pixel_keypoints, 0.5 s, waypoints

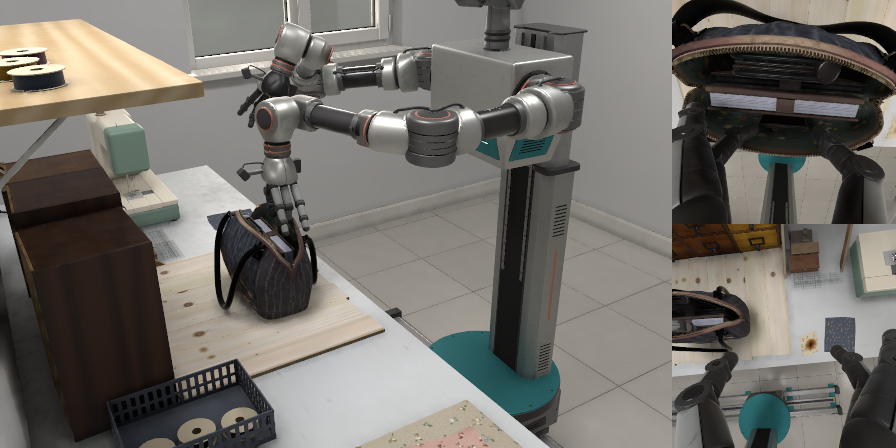R -196 -249 1672, -37 91 18, -46 -35 82, 108, tips 0 -64 145, 23 102 129, 0 62 146, -23 102 129. L -130 -16 1481, -1 92 38, -46 -34 82, 62, tips 0 42 145, 23 -91 139, 0 -38 147, -23 -97 134. Base. Camera 1529, -4 -91 -41

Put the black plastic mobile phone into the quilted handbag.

R440289500432362502415347498t500500500i500500500m500500500r500500500 L441359479425427479442448467t500508500i500488490m500488500r500494495 B500500500
